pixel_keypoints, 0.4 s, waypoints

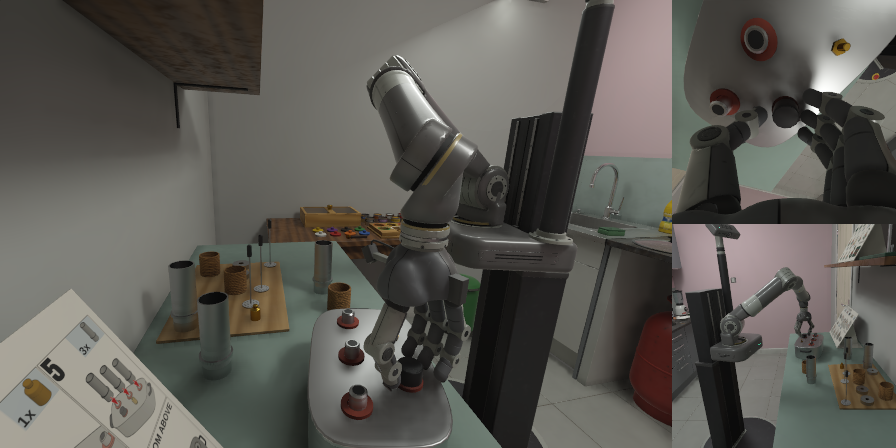R 104 196 440, -4 97 24, 81 -11 58, 45, tips 0 -35 176, 30 32 178, 0 33 178, -30 33 178. Base. Camera 419, 4 -97 -24

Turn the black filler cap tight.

R581588501558715508584695494t500506499i500496500m500496500r500495500 B500500500
